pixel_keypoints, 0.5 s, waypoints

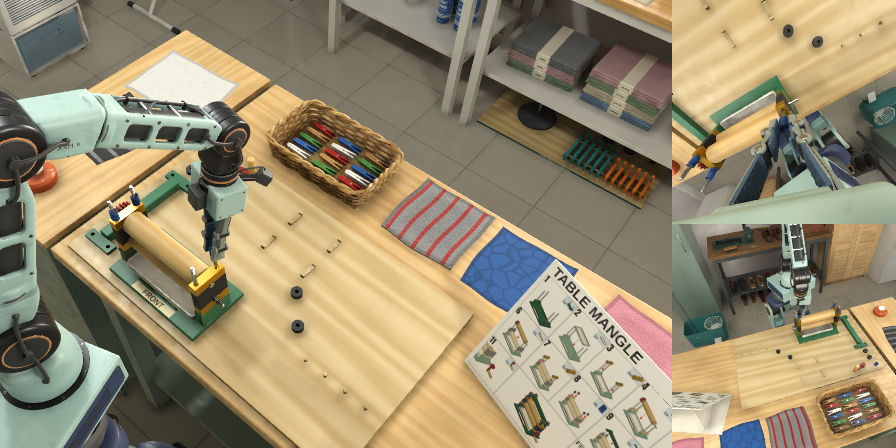R -229 42 1255, -18 69 70, 57 65 -50, 16. Base. Camera 1253, 3 -61 -79

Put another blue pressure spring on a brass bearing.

R381468504375527503382542505 B500500500
